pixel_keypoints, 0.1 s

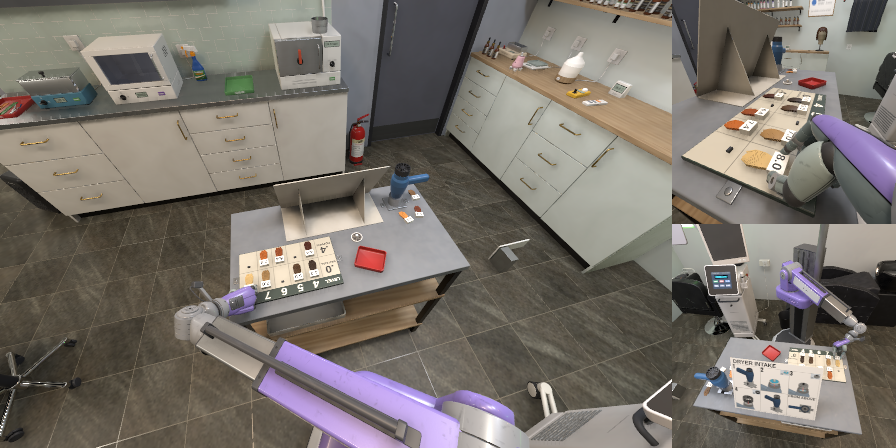R -299 223 851, -14 6 99, 96 -24 15, 7, tips 19 29 121, 16 69 123, 7 33 70, -8 29 64, -17 31 56. Base. Head 20 50. Camera 819, 0 -64 -77

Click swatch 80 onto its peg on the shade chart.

R405609512411598511415596509t503539479i507457481m500500500r500500499l501500501
